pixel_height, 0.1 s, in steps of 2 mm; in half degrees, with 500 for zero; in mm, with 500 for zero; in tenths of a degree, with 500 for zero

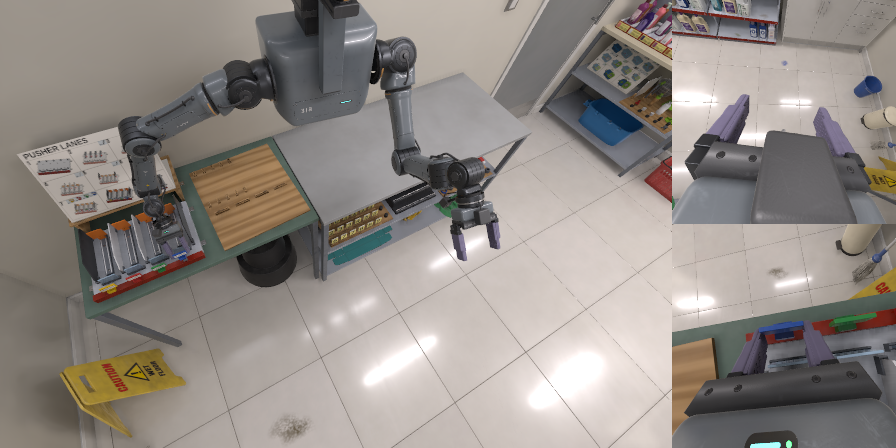R -592 1146 508, 29 78 -55, -88 0 -47, 51. L 410 710 338, 27 62 -73, -94 0 -35, 94. Base. Camera 2075, 4 87 50, 100 -4 0

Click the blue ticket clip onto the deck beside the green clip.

R179252463500500500490 B500500500
